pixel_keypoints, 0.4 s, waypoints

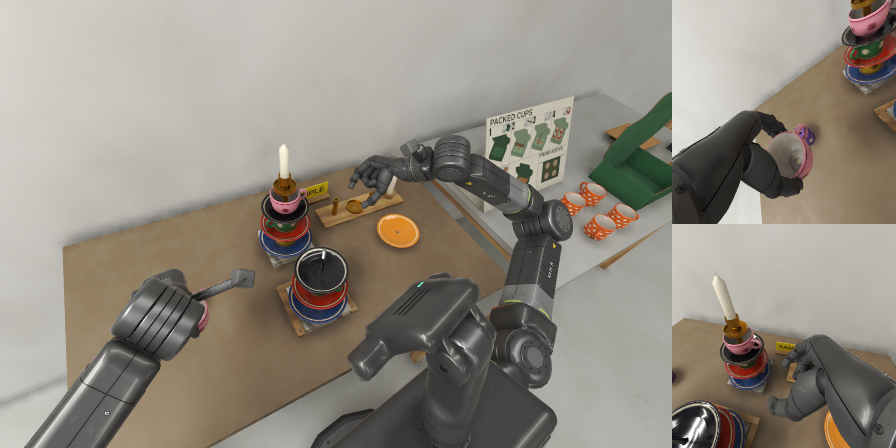R 55 -72 773, -60 68 42, -42 -72 55, 32, tips 15 14 124, 15 79 125, 6 43 75, -10 40 66, -21 39 60. L -258 153 568, -11 64 76, 55 68 -49, 66, tips 15 -8 125, 24 -88 126, 7 -88 125, -10 -42 56, -22 -42 51. Base. Camera 786, 10 -64 -76

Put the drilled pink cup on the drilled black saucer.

R556395500527462502518443497t500500500i500499500m500500500r500500500l500500501 L414481496427574501414528494t501484499i499509500m500508499r500501500l501500500 B500500500
